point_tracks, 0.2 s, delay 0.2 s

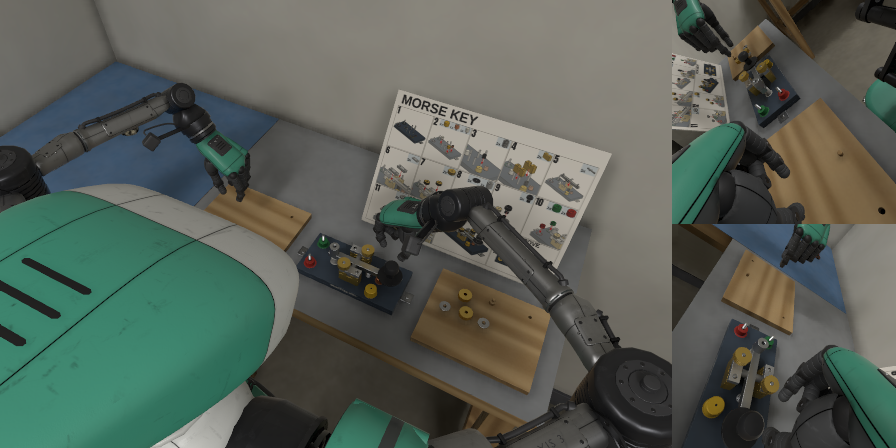R 107 46 909, -1 64 77, -72 -54 44, 17, tips 16 25 125, 15 69 126, 7 43 74, -10 40 66, -21 39 59. L -228 -67 1041, -1 64 77, -87 -39 31, 15, tips 15 -25 124, 15 -68 126, 6 -43 74, -10 -40 66, -21 -39 59. Base. Camera 849, 1 -64 -77
0: (398.6, 205.0, 0.817)
1: (399.2, 252.8, 0.901)
2: (384.3, 241.9, 0.918)
3: (0.016, 0.025, 0.125)
4: (0.015, 0.069, 0.126)
5: (0.007, 0.043, 0.074)
6: (-0.010, 0.040, 0.066)
7: (-0.021, 0.039, 0.059)
10: (220.2, 150.0, 0.950)
11: (223.3, 189.1, 1.047)
12: (236.3, 195.1, 1.036)
13: (0.015, -0.025, 0.124)
14: (0.015, -0.068, 0.126)
15: (0.006, -0.043, 0.074)
16: (-0.010, -0.040, 0.066)
17: (-0.021, -0.039, 0.059)
base: (0.000, 0.000, 0.000)

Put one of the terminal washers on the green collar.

0: (441.4, 224.7, 0.790)
1: (436.1, 273.7, 0.872)
2: (423.9, 259.5, 0.892)
3: (0.015, 0.024, 0.125)
5: (0.006, 0.043, 0.074)
10: (220.4, 150.0, 0.949)
11: (223.4, 189.1, 1.047)
12: (236.4, 195.0, 1.036)
16: (-0.010, -0.040, 0.065)
base: (0.000, 0.000, -0.001)
